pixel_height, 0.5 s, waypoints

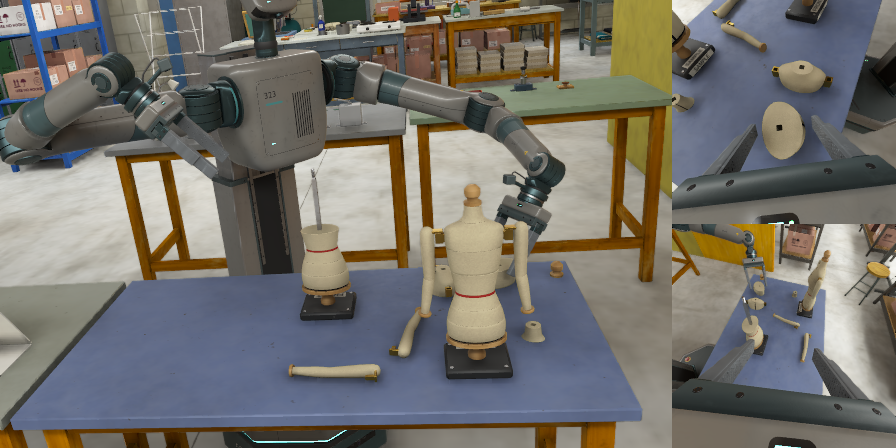R -276 329 1269, 67 74 -1, -2 0 -100, 108. L 331 709 1472, -53 81 -26, -44 0 90, 101. Base. Camera 759, -4 36 93, 99 10 0

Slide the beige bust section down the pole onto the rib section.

R215161430500500500500 L496268036500499500464 B500500500
